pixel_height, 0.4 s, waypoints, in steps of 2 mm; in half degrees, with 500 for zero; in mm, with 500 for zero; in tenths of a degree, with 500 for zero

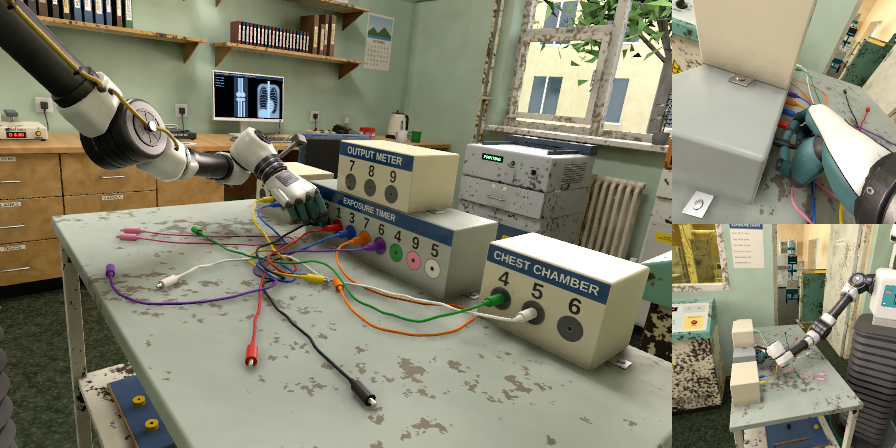R -15 274 924, 45 89 5, 53 -22 -82, 1, tips 16 36 106, 19 57 108, 6 45 63, -10 43 56, -22 42 51. Base. Camera 1109, 2 27 96, 100 -8 0

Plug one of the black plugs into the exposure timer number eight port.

R317226418500499500501t499498500i500502500m500500500r500499500l501499501 B499500500
